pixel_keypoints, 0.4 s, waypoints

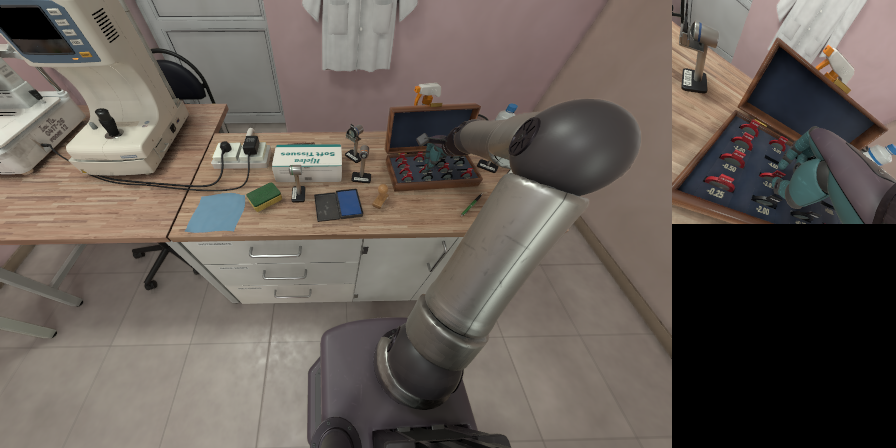R 307 -201 812, -2 51 86, 4 -86 51, 5, tips 15 33 124, 15 61 125, 7 44 71, -10 40 63, -22 40 56. Base. Head -3 54. Camera 606, 0 -58 -81

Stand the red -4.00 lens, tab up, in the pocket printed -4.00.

R603357484590405490589400483t500502500i500498499m500500503r500501502l500500502 B500500500
